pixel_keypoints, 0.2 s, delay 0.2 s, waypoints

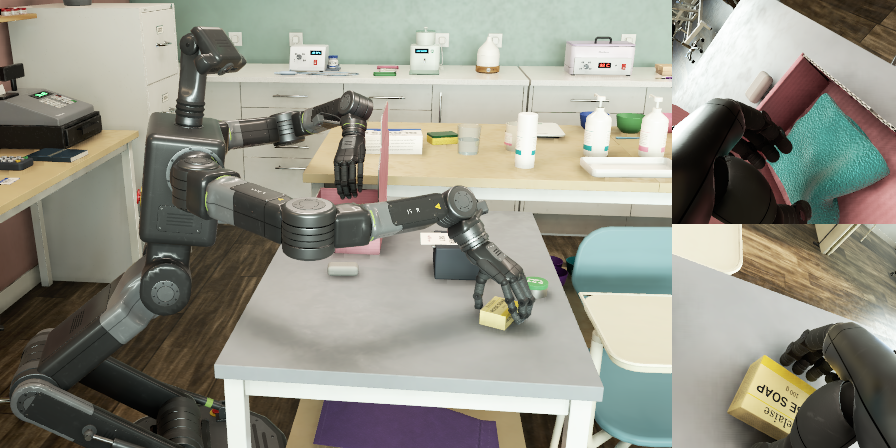R 323 165 1449, 0 95 33, 84 17 -52, 74, tips 15 2 124, 21 91 125, 4 91 125, -13 91 122, -28 92 108. L 31 -86 1892, 12 94 31, 29 -33 90, 45, tips 15 -17 124, 21 -77 125, 4 -77 125, -12 -77 122, -27 -79 109. Base. Camera 651, -1 -95 -32

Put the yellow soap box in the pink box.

R667539500646618495680631504t500514500i500487500m500488500r500489500l500487501 L505381500513444498507454502t500500500i500499499m500499500r500500500l500501501 B500499500
